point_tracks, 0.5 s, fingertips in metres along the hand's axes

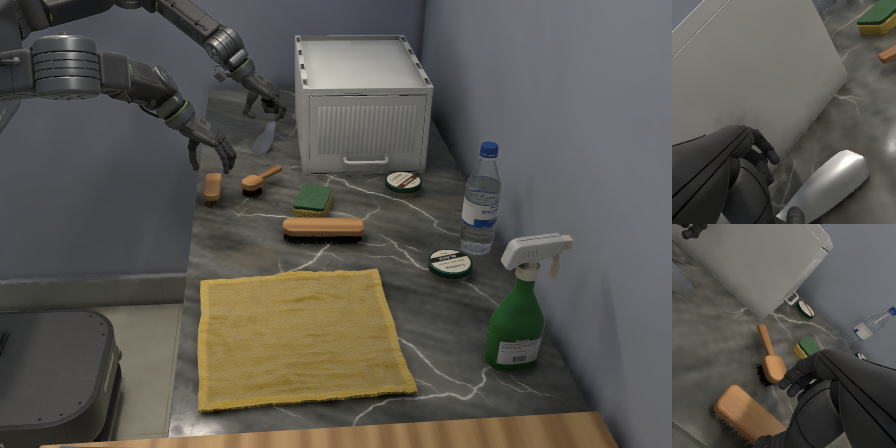R -260 -122 1528, -3 85 52, 100 -2 8, 50, tips 13 8 104, 18 70 105, 3 71 105, -10 71 102, -23 72 92. L -173 -252 1787, -3 86 52, -99 -8 9, 31, tips 13 -10 91, 13 -69 91, 5 -37 62, -8 -33 56, -18 -33 50. Base. Camera 1530, 2 -86 -52
0: (206.5, 110.6, 1.466)
1: (193.3, 164.6, 1.525)
2: (227.1, 164.2, 1.531)
3 thumb: (0.013, 0.008, 0.104)
4 index: (0.018, 0.070, 0.105)
5 middle: (0.003, 0.071, 0.105)
6 ring: (-0.010, 0.071, 0.102)
7 little: (-0.023, 0.072, 0.092)
10: (262.8, 71.9, 1.725)
11: (253.8, 118.6, 1.789)
12: (274.4, 120.1, 1.785)
13 thumb: (0.013, -0.010, 0.091)
14 index: (0.013, -0.069, 0.091)
15 middle: (0.005, -0.037, 0.062)
16 ring: (-0.008, -0.033, 0.056)
17 little: (-0.018, -0.033, 0.050)
base: (0.000, 0.000, 0.000)

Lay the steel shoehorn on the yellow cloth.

0: (206.8, 124.5, 1.480)
1: (193.7, 177.4, 1.540)
2: (227.1, 177.1, 1.545)
4 index: (0.018, 0.071, 0.105)
10: (262.8, 71.8, 1.725)
11: (253.7, 118.5, 1.789)
12: (274.2, 120.0, 1.785)
15 middle: (0.006, -0.037, 0.063)
16 ring: (-0.008, -0.033, 0.055)
